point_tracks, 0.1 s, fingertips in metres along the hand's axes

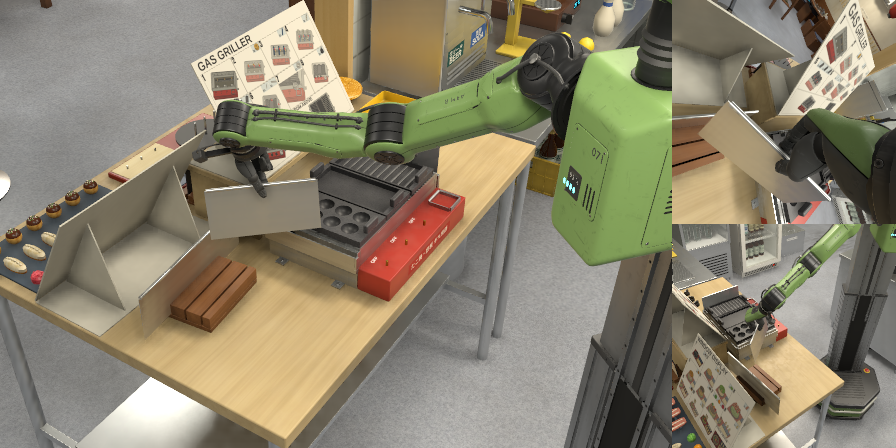R -150 -69 1660, 32 80 51, -14 -49 86, 0, tips 15 40 124, 23 53 126, 6 53 125, -10 43 56. Base. Camera 2008, 0 -80 -60
0: (238.0, 138.0, 1.599)
1: (260.7, 191.1, 1.652)
2: (260.0, 186.6, 1.669)
3 thumb: (0.015, 0.040, 0.124)
4 index: (0.023, 0.053, 0.126)
5 middle: (0.006, 0.053, 0.125)
6 ring: (-0.010, 0.043, 0.056)
base: (0.000, 0.000, 0.000)

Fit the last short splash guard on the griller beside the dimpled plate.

0: (249.7, 134.3, 1.609)
1: (271.1, 188.1, 1.659)
2: (272.0, 183.4, 1.676)
3 thumb: (0.017, 0.061, 0.114)
4 index: (0.020, 0.040, 0.121)
5 middle: (0.005, 0.044, 0.120)
6 ring: (-0.010, 0.042, 0.057)
base: (0.000, 0.000, 0.001)
